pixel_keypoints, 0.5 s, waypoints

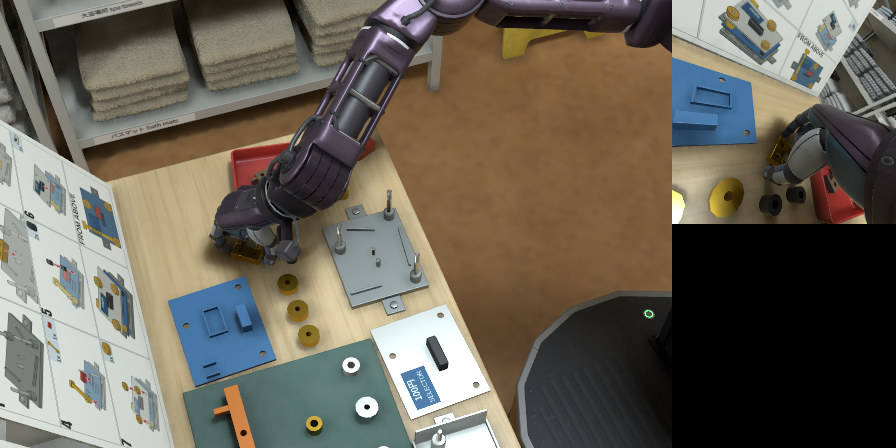R -112 35 1286, 4 58 81, -95 -24 22, 31, tips 13 10 105, 13 69 105, 5 37 62, -9 33 55, -18 32 50. Base. Camera 1923, -3 -58 -81

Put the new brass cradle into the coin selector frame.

R399453500424545501397534499t500509500i500489500m500500500r500500499l501500499 B500500500
